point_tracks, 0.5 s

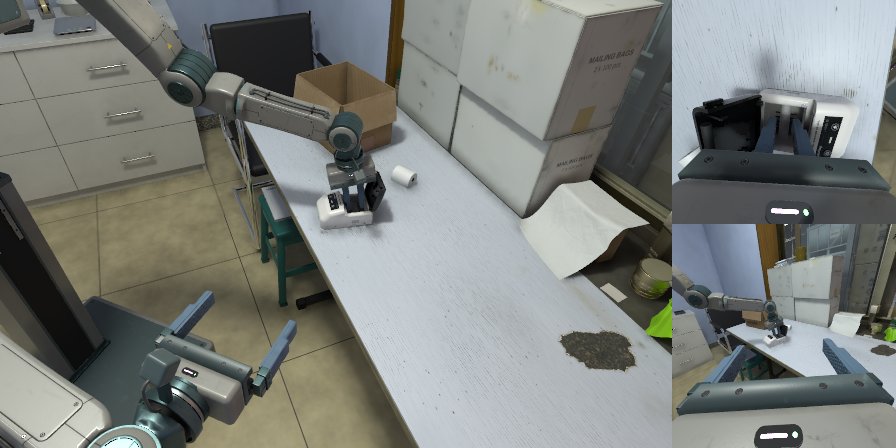R -113 117 569, 39 -55 74, 92 25 -29, 110. L 47 -52 1144, 12 73 67, -98 20 -4, 22. Camera 762, 0 -75 -66
0: (184.7, 395.3, 0.480)
1: (201.8, 300.2, 0.588)
2: (291.4, 332.8, 0.550)
10: (348.9, 163.4, 1.064)
11: (345.7, 203.9, 1.144)
12: (361.9, 200.5, 1.145)

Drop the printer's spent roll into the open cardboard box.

0: (185.3, 395.7, 0.480)
1: (202.2, 300.5, 0.588)
2: (291.9, 333.1, 0.550)
10: (349.9, 169.1, 1.074)
11: (345.7, 208.9, 1.154)
12: (361.9, 205.8, 1.156)
